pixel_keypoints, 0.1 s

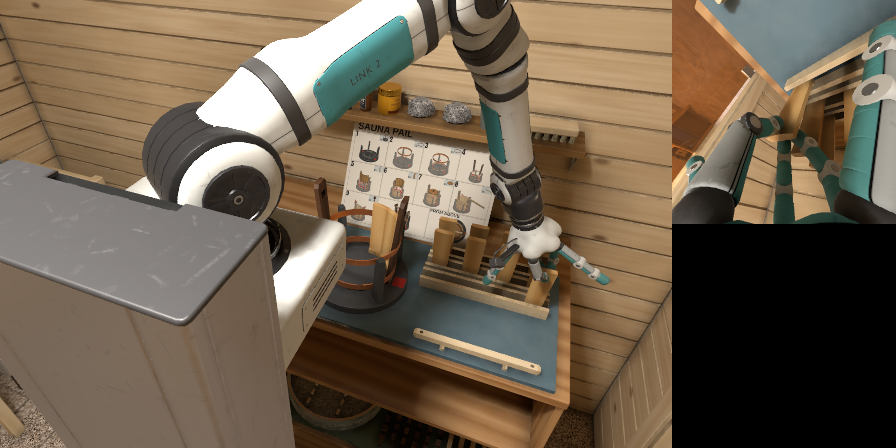R 444 100 954, 47 71 53, 37 -70 61, 12, tips 0 -14 147, 113 -37 129, 8 11 147, -8 11 148, -110 -36 132. Base. Camera 819, -1 -79 -61

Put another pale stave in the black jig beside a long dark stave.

R693510499706573503707563496t500506496i499500501m497496497r504494496l498499498 B500500500
